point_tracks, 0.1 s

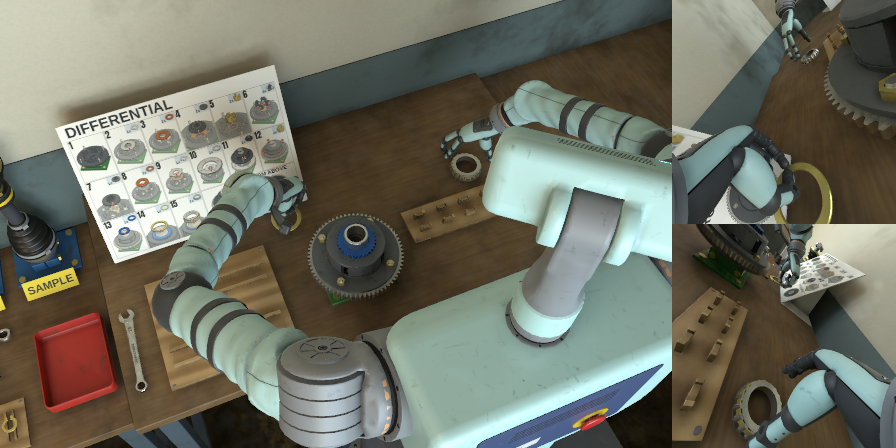R 284 -147 1414, 0 52 85, -99 -13 7, 81, tips 13 -9 104, 18 84 106, 4 88 106. L -87 -34 1358, 4 48 87, -55 74 -39, 0, tips 14 -30 91, 16 -45 91, 5 -37 53. Base. Camera 1180, -1 -52 -85
0: (476.9, 118.6, 1.312)
1: (489.7, 157.8, 1.411)
2: (443.1, 152.3, 1.418)
3: (0.013, -0.009, 0.104)
4: (0.018, 0.084, 0.106)
5: (0.004, 0.088, 0.106)
10: (287.4, 175.0, 1.253)
11: (290.6, 210.2, 1.354)
12: (296.1, 203.1, 1.362)
13: (0.014, -0.030, 0.091)
14: (0.016, -0.045, 0.091)
15: (0.005, -0.037, 0.053)
base: (0.000, 0.000, 0.000)

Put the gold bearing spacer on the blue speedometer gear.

0: (476.9, 118.7, 1.312)
1: (489.7, 157.9, 1.411)
2: (443.1, 152.4, 1.418)
3: (0.013, -0.009, 0.105)
4: (0.018, 0.087, 0.104)
5: (0.004, 0.089, 0.105)
10: (290.3, 167.9, 1.217)
11: (294.9, 204.6, 1.318)
12: (300.6, 197.3, 1.326)
13: (0.015, -0.038, 0.087)
14: (0.017, -0.038, 0.088)
15: (0.005, -0.038, 0.053)
